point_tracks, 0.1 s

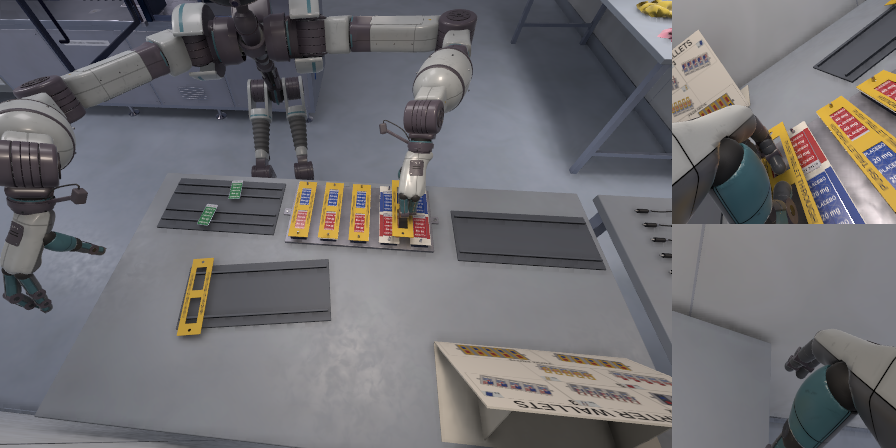R -576 113 673, 3 56 83, -44 75 -50, 119, tips 21 -14 152, 30 130 154, 6 130 154. L 192 -44 886, 2 60 80, 9 -80 60, 3, tips 24 -40 133, 27 -72 136, 9 -54 87. Base. Camera 761, -3 -57 -82
0: (22.3, 247.2, 0.574)
1: (96.0, 249.5, 0.708)
2: (40.7, 302.9, 0.638)
3: (0.021, -0.014, 0.152)
4: (0.030, 0.130, 0.154)
5: (0.006, 0.130, 0.154)
10: (409.5, 177.5, 0.790)
11: (402.0, 204.5, 0.893)
12: (402.3, 210.6, 0.879)
13: (0.024, -0.040, 0.133)
14: (0.027, -0.072, 0.136)
15: (0.009, -0.054, 0.087)
base: (0.000, 0.000, 0.000)

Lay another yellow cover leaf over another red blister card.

0: (22.0, 247.4, 0.574)
1: (95.8, 249.6, 0.708)
2: (40.4, 303.0, 0.639)
5: (0.006, 0.130, 0.155)
10: (398.7, 179.8, 0.794)
11: (392.3, 205.9, 0.898)
12: (392.4, 211.7, 0.886)
13: (0.025, -0.041, 0.133)
14: (0.027, -0.071, 0.135)
15: (0.009, -0.054, 0.088)
